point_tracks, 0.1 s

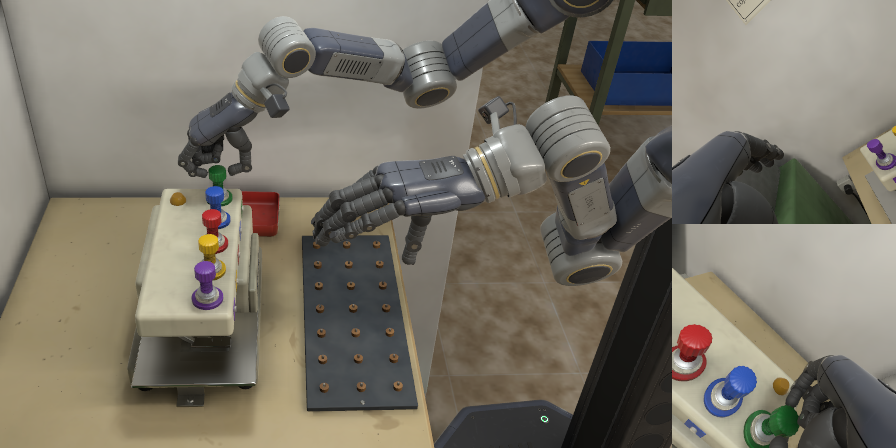R -186 -75 1178, -3 78 62, -98 9 -17, 17, tips 17 24 106, 17 70 108, 6 43 71, -10 40 62, -21 39 56. L 35 17 829, -50 72 48, 85 32 41, 96, tips 15 12 123, 21 -106 124, 4 -106 125, -13 -107 122, -28 -104 102. Base. Camera 1661, 4 -79 -62
0: (211.7, 109.3, 1.103)
1: (229.0, 174.8, 1.181)
2: (205.2, 176.8, 1.175)
3: (0.017, 0.024, 0.106)
4: (0.017, 0.070, 0.108)
5: (0.006, 0.043, 0.071)
6: (-0.010, 0.040, 0.062)
7: (-0.021, 0.039, 0.056)
10: (426.5, 155.7, 0.771)
11: (408.7, 254.0, 0.852)
12: (321.3, 221.7, 0.805)
13: (0.015, 0.012, 0.123)
14: (0.021, -0.106, 0.124)
15: (0.004, -0.106, 0.125)
16: (-0.013, -0.107, 0.122)
17: (-0.028, -0.104, 0.102)
base: (0.000, 0.000, 0.000)

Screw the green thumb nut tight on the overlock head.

0: (210.9, 109.0, 1.103)
1: (224.7, 172.7, 1.185)
2: (207.4, 179.0, 1.169)
3: (0.018, 0.029, 0.106)
4: (0.018, 0.065, 0.108)
5: (0.006, 0.044, 0.074)
6: (-0.010, 0.041, 0.066)
7: (-0.021, 0.039, 0.058)
10: (426.3, 155.9, 0.771)
11: (408.6, 254.2, 0.852)
12: (321.1, 222.0, 0.805)
